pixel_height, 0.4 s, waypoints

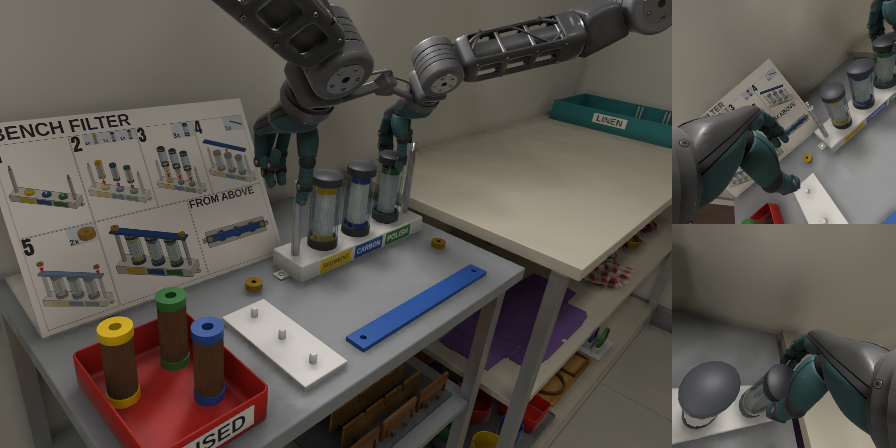R 140 314 967, 1 100 2, -23 -2 97, 64, tips 15 7 124, 24 86 125, 6 86 125, -10 40 65. L -44 269 663, 1 100 1, 57 0 -82, 54, tips 15 -12 124, 24 -81 125, 6 -81 125, -10 -40 66. Base. Camera 487, 4 44 90, 100 -9 0

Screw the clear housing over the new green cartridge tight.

R391156174498393499499t500501500i500500500m500499500r500500501 L287185217500500500501t500500500i500500500m500500500r500500500 B500500500
